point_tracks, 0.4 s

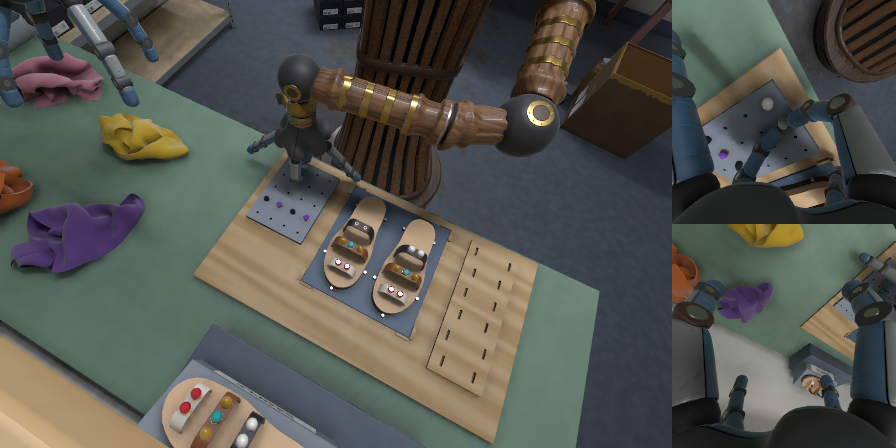R -402 -248 520, -8 65 75, 81 49 -33, 195, tips 0 -110 179, 109 0 179, 0 109 179, -109 0 179. L -82 -151 845, -5 41 91, 26 -87 41, 21, tips 0 20 163, 146 0 158, 0 -20 162, -140 0 163. Camera 743, 6 -42 -91
0: (43.1, -19.6, 0.430)
1: (53.3, 50.3, 0.556)
2: (127.2, 93.9, 0.485)
3: (0.000, -0.110, 0.179)
4: (0.109, 0.000, 0.179)
5: (0.000, 0.109, 0.179)
6: (-0.109, 0.000, 0.179)
10: (302.2, 135.9, 0.736)
11: (306.3, 159.8, 0.854)
12: (301.7, 172.2, 0.837)
13: (0.000, 0.020, 0.163)
14: (0.146, 0.000, 0.158)
15: (0.000, -0.020, 0.162)
16: (-0.140, 0.000, 0.163)

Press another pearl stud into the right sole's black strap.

0: (43.2, -19.5, 0.430)
1: (53.4, 50.3, 0.556)
2: (127.3, 94.0, 0.485)
10: (302.3, 139.3, 0.746)
11: (305.7, 163.9, 0.862)
12: (302.1, 173.5, 0.849)
13: (0.000, 0.015, 0.163)
14: (0.145, 0.000, 0.158)
15: (0.000, -0.016, 0.162)
16: (-0.146, 0.000, 0.157)
